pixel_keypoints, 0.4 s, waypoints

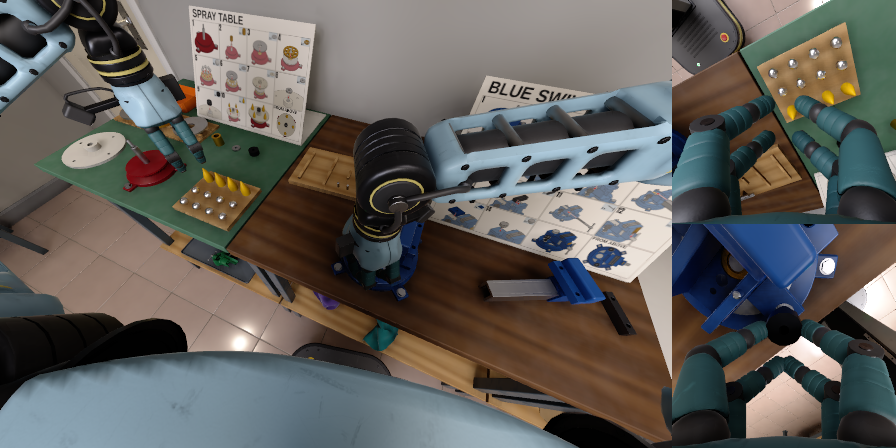R 50 73 388, 0 56 83, 42 76 -51, 23, tips 18 -19 130, 19 20 131, -19 4 128, -19 -5 128. L -277 -125 415, 0 56 83, -66 -63 42, 16, tips 19 17 131, 19 -16 131, -19 -16 131, -19 16 131. Base. Camera 456, 0 -56 -83

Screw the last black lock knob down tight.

R537500510525546499529569515t501525488i500460476m500472479r500529479 L303295500t500499500i500500500m500500500r500500500 B500500500
